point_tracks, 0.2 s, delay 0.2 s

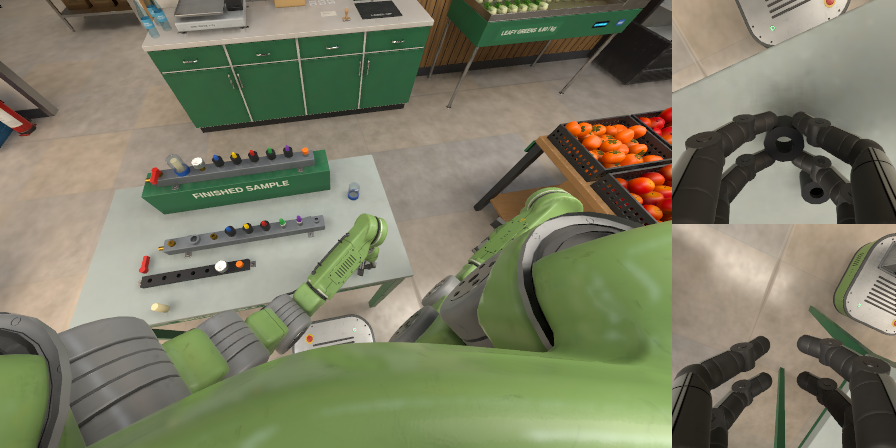R 479 85 716, 0 47 88, -81 51 -27, 22, tips 18 -19 146, 18 19 147, -18 19 146, -18 -19 146. L 92 135 818, 1 47 88, -97 -20 12, 11, tips 19 14 146, 18 -13 146, -18 -14 146, -18 14 145. Base. Head -10 62. Camera 1643, 0 -47 -88
0: (510.3, 233.2, 0.611)
1: (488.8, 246.0, 0.722)
2: (480.4, 253.2, 0.711)
3: (0.018, -0.019, 0.146)
4: (0.018, 0.019, 0.147)
5: (-0.018, 0.019, 0.146)
6: (-0.018, -0.019, 0.146)
10: (363.6, 247.6, 0.713)
11: (356.0, 259.1, 0.820)
12: (364.4, 261.0, 0.817)
13: (0.019, 0.014, 0.146)
14: (0.018, -0.013, 0.146)
15: (-0.018, -0.014, 0.146)
16: (-0.018, 0.014, 0.145)
base: (0.000, 0.000, 0.000)
head: (-0.179, 1.079)

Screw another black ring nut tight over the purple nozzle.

0: (510.3, 233.3, 0.611)
1: (488.7, 246.0, 0.722)
2: (480.4, 253.2, 0.711)
5: (-0.018, 0.020, 0.147)
6: (-0.018, -0.019, 0.147)
10: (359.7, 233.7, 0.652)
11: (353.4, 249.4, 0.757)
12: (359.2, 248.4, 0.759)
13: (0.018, 0.009, 0.144)
14: (0.018, -0.007, 0.144)
15: (-0.018, -0.008, 0.144)
16: (-0.018, 0.009, 0.143)
head: (-0.181, 1.078)
